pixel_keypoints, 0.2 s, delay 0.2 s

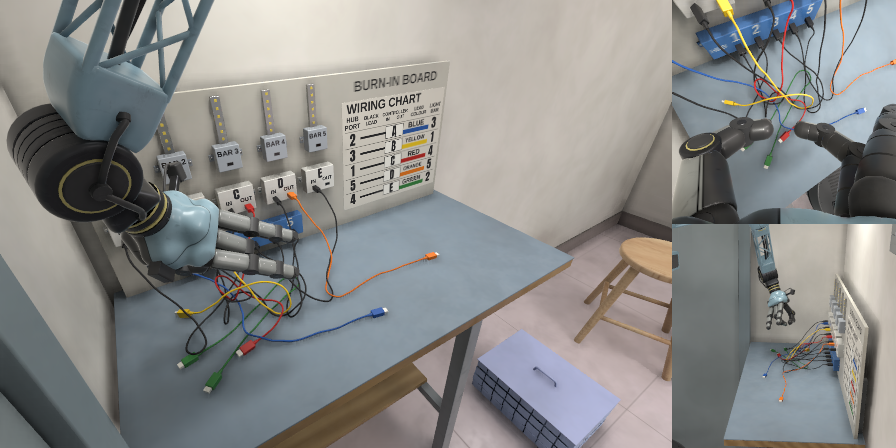R -192 68 552, 15 44 88, 99 -13 -10, 25, tips 0 -25 157, 30 124 158, 0 23 160, -30 125 157. Camera 505, -3 -86 -51

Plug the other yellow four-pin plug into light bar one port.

R353536489381584490409579484t500500500i500502498m500500500r500501500
